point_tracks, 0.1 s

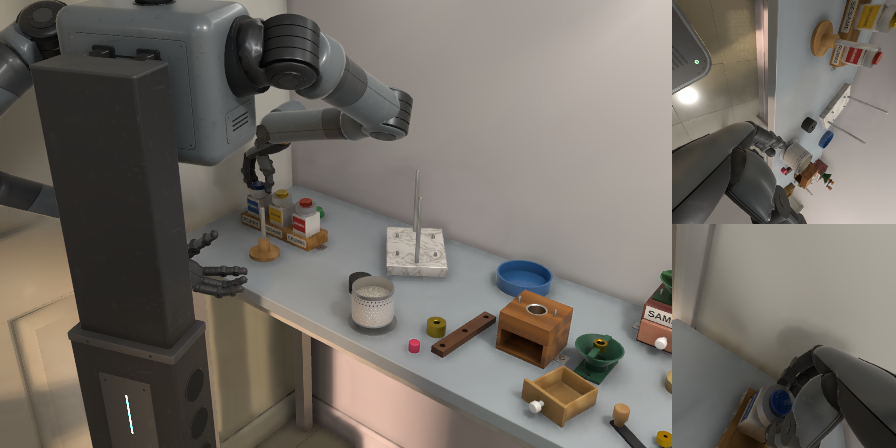R -193 -99 1791, 0 90 43, -69 -31 65, 42, tips 16 15 123, 26 76 125, 6 73 124, -13 40 63. L -214 64 1386, 93 -26 -27, -37 -70 -61, 96, tips 17 13 122, 29 -106 123, 6 -107 125, -18 -107 121. Base. Camera 818, 0 -90 -45
0: (256.5, 138.5, 1.740)
1: (266.5, 187.2, 1.771)
2: (251.2, 180.4, 1.812)
3: (0.016, 0.015, 0.123)
4: (0.026, 0.076, 0.125)
5: (0.006, 0.073, 0.124)
6: (-0.013, 0.040, 0.063)
10: (172.6, 270.7, 1.418)
11: (211.5, 235.4, 1.350)
12: (239.2, 275.0, 1.421)
13: (0.017, 0.013, 0.122)
14: (0.029, -0.106, 0.123)
15: (0.006, -0.107, 0.125)
16: (-0.018, -0.107, 0.121)
base: (0.000, 0.000, 0.000)

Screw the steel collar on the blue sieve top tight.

0: (256.5, 138.4, 1.738)
1: (261.0, 187.0, 1.771)
2: (256.4, 180.1, 1.811)
3: (0.018, 0.028, 0.122)
4: (0.025, 0.068, 0.124)
5: (0.006, 0.066, 0.123)
6: (-0.013, 0.040, 0.060)
10: (172.6, 270.8, 1.417)
11: (211.5, 235.4, 1.350)
12: (239.3, 275.1, 1.421)
